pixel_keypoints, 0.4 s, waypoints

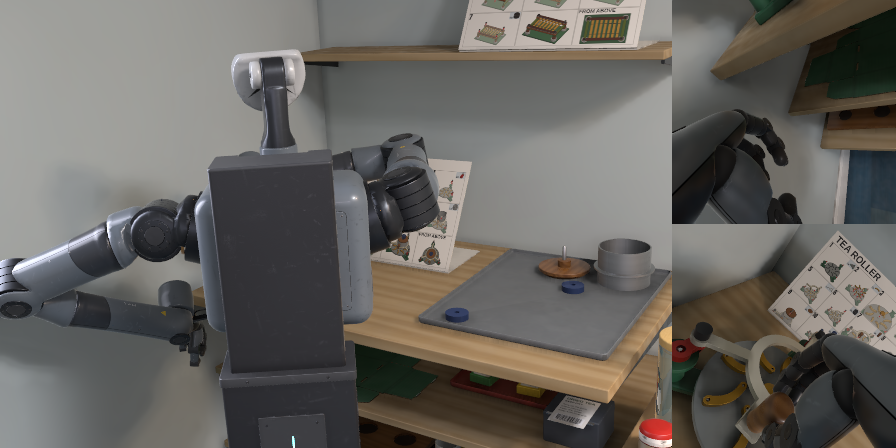R -145 37 1932, 6 96 27, 48 -27 83, 29, tips 17 22 124, 25 67 124, 6 67 124, -13 42 57. L -322 316 1842, 7 96 29, 10 28 -96, 16, tips 18 -24 107, 26 -69 109, 6 -44 75, -13 -40 67. Base. Camera 1530, -7 -96 -29

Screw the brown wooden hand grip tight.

R435450501442526494437516506t500490499i501511501m500512501r500499505 L356630500361707498362695502t500500500i500501500m500500499r500500500 B500500500
